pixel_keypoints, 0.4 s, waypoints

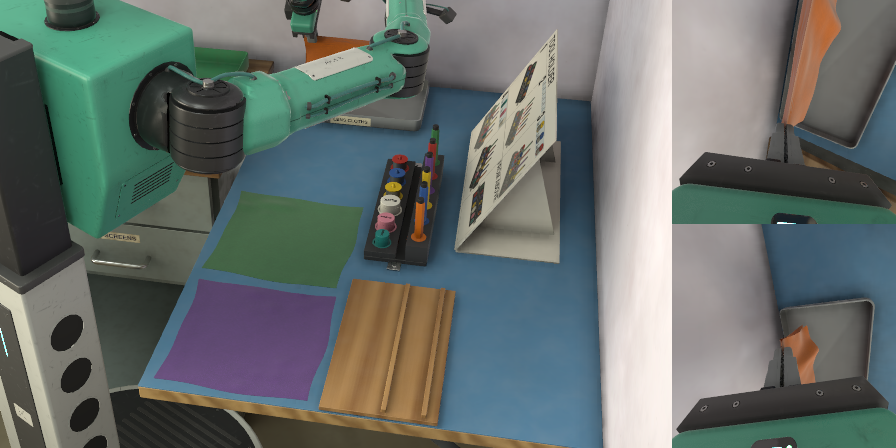R 158 -395 2171, 9 38 92, -16 92 -37, 2. L -52 -418 2203, 10 39 92, -16 91 -37, 2. Base. Camera 1158, 0 -80 -60

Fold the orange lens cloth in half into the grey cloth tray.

R570186513572218514571235514 L471174514477222515479205515 B500500500
